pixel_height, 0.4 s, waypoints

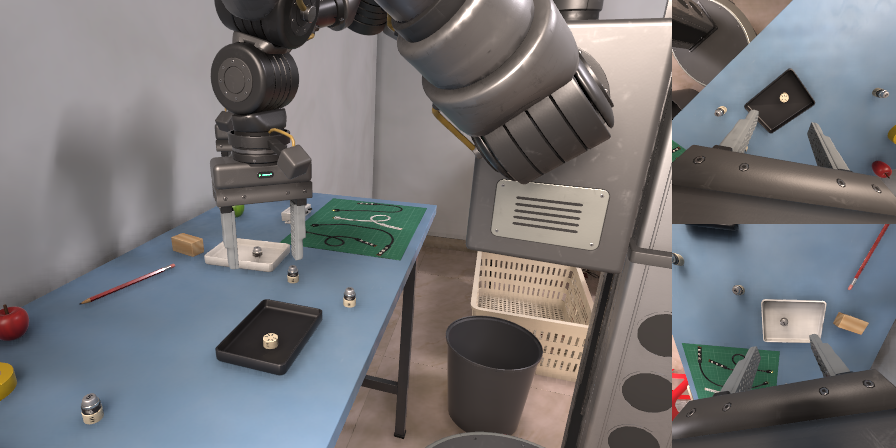R -151 227 798, 0 100 0, -100 0 1, 70. L -87 230 516, 0 100 1, -94 0 -34, 70. Base. Camera 370, 0 35 94, 100 0 0

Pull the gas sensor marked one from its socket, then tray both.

done
